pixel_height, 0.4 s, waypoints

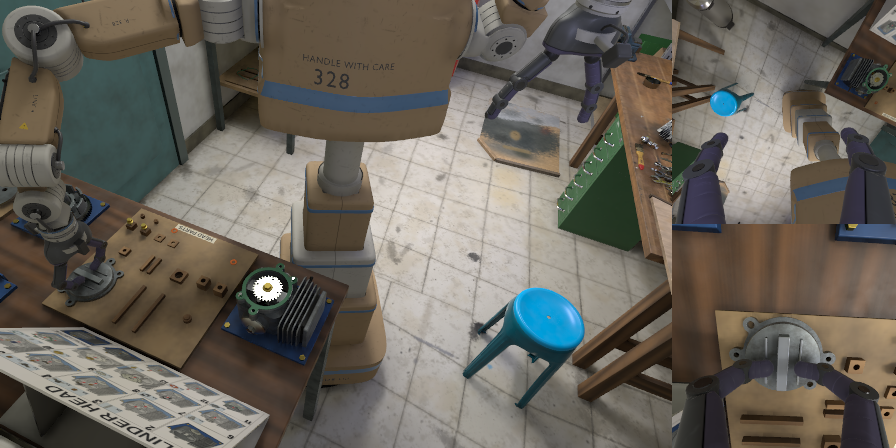R -450 767 493, 0 100 0, 36 0 93, 20, tips 0 -19 130, 0 18 131. L 340 305 528, 0 100 0, -100 0 -9, 126, tips 0 75 146, 0 -74 147. Base. Camera 790, 8 74 67, 99 -10 0

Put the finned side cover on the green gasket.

R088275023500500500486t500506500i500491500 L539112485500500500500
